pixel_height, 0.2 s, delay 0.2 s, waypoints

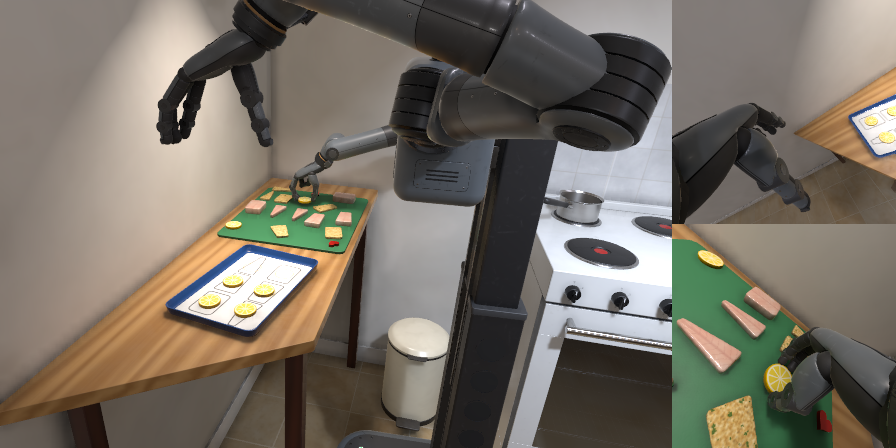R -85 564 1535, 1 100 0, -98 1 22, 43, tips 17 16 124, 26 76 125, 6 75 124, -13 41 61. L -146 138 605, 1 100 0, 99 -1 -15, 96, tips 17 13 122, 29 -106 123, 6 -107 125, -18 -107 121. Base. Camera 603, 2 40 92, 100 -5 0

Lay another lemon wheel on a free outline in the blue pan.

R304189064499499500486t501506499i500495500m500499499r500500498 L221133464500500501500 B500500500
